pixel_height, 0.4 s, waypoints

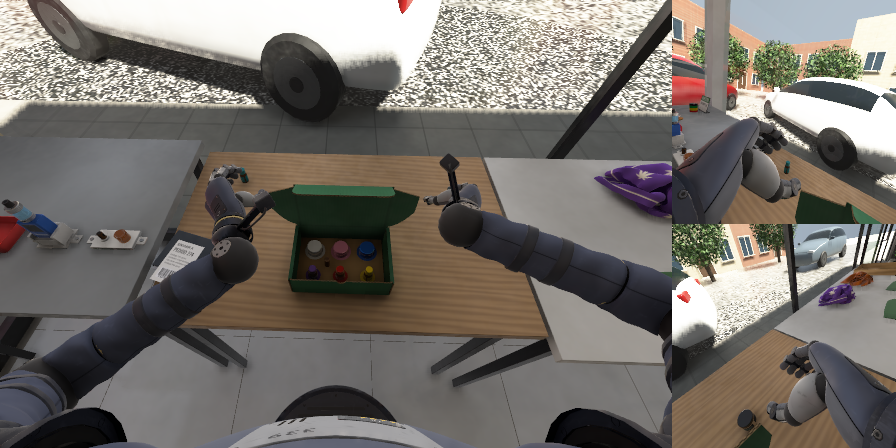R 248 519 455, -27 71 65, 93 0 38, 52, tips 15 13 125, 21 80 125, 4 81 125, -12 81 122, -27 83 109. L -187 453 432, 22 54 81, 77 41 -48, 53, tips 15 -13 124, 21 -81 125, 4 -81 125, -12 -82 121, -28 -83 110. Base. Head 0 54. Camera 706, 0 81 58, 100 0 0

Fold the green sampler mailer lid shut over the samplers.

R440194187500500500501t500500500i500501500m500500500r500500500l500500500 L240185216475491479501t500500500i500500500m500500500r500500500l500500500 B500500500 E500499
